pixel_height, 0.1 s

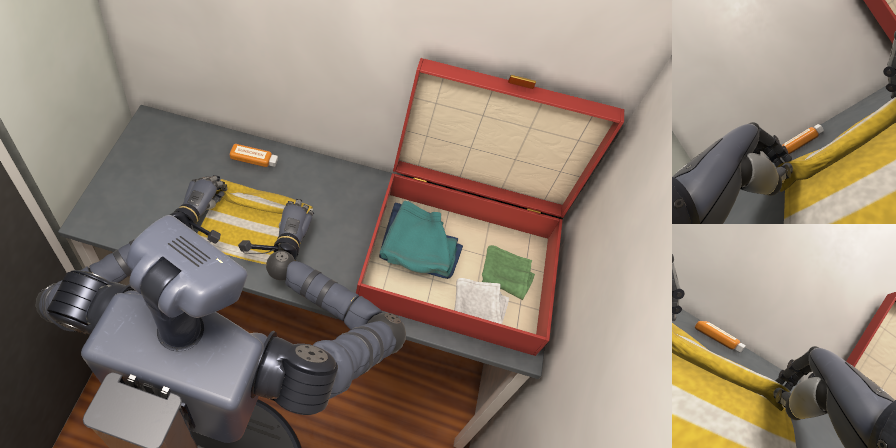R -21 1441 976, 7 75 66, 21 -66 72, 1, tips 18 43 122, 22 60 126, 5 58 126, -13 51 122, -27 53 109. L -222 1441 1035, 31 75 59, -21 66 -72, 0, tips 16 -46 121, 20 -61 126, 4 -57 125, -12 -53 122, -28 -55 109. Base. Camera 1484, 6 83 55, 100 -7 0

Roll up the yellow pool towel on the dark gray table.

R291216037505499499499t501524487i498480491m500490495r500500500l500500500 L219195036505499499500t503477489i500520492m501507497r500501500l500500500 B500500500
